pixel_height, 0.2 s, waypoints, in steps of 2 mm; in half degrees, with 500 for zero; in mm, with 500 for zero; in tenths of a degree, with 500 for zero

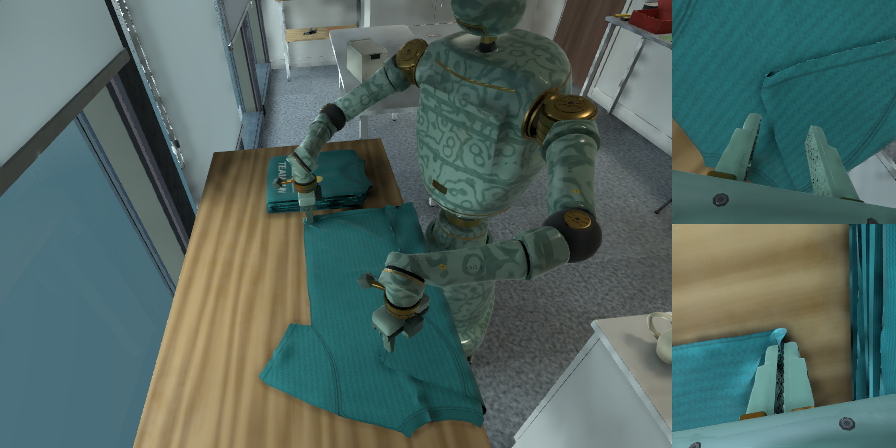R -117 793 897, 0 100 0, -12 0 99, 3. L 100 722 423, 1 100 0, 79 -1 61, 41. Base. Camera 1617, -3 68 74, 100 4 0

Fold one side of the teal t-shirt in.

R309217412500496501501 L397338447 B506513484
